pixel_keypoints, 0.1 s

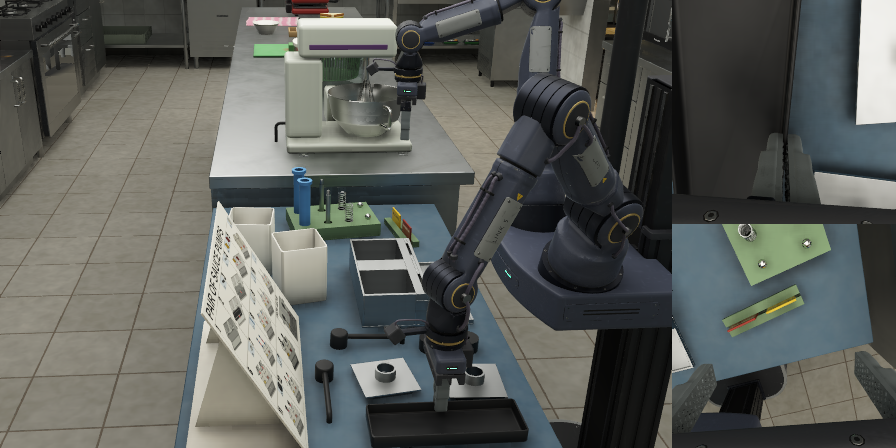R 171 -238 1907, -1 92 40, 10 -40 91, 110. L 176 301 1301, -1 91 40, -8 -40 91, 2. Base. Camera 820, 1 -92 -40

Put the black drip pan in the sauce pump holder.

R570284500 L608660495602746494604756497 B500500500
